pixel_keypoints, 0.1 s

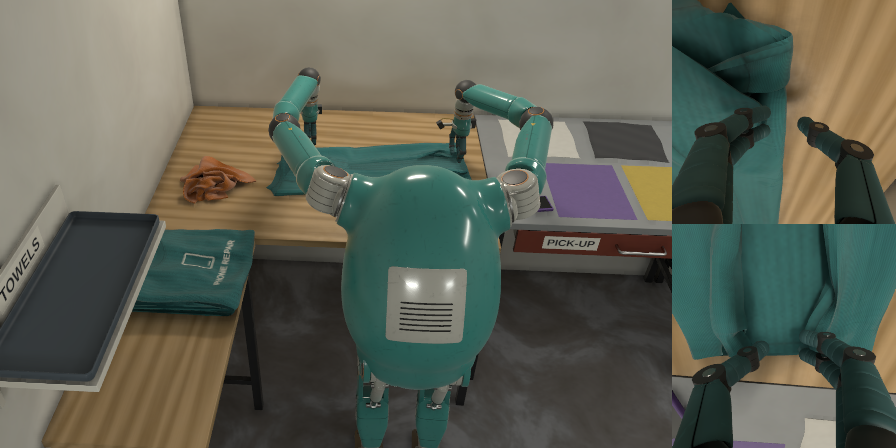R 412 -237 2240, 0 78 62, -9 -62 78, 33, tips 0 -25 146, 12 25 146, -12 25 147. L -91 -296 2286, -2 73 69, -9 -68 72, 29, tips 0 24 146, 12 -23 146, -12 -23 147. Base. Camera 2074, 0 -78 -63

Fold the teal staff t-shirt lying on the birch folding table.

R624342497621394499618383495t500499500i500500500m500501500 L473322497472359499473373496t500499500i500500500m500500500 B500500500
